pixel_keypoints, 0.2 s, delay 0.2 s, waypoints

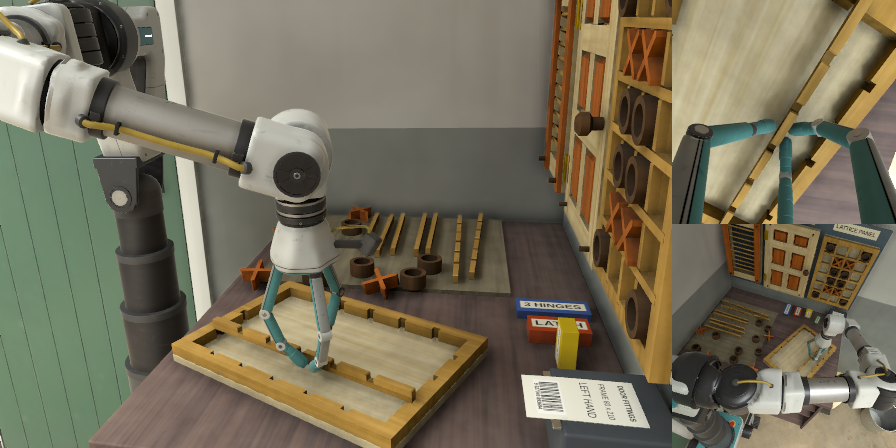R -32 180 786, 4 92 39, -60 34 -73, 14, tips 0 -17 199, 9 8 198, -9 7 198. Base. Camera 458, -4 -95 -32

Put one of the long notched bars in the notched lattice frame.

R470570495484679497466702493t500500500i504501500m496502500 B500500500
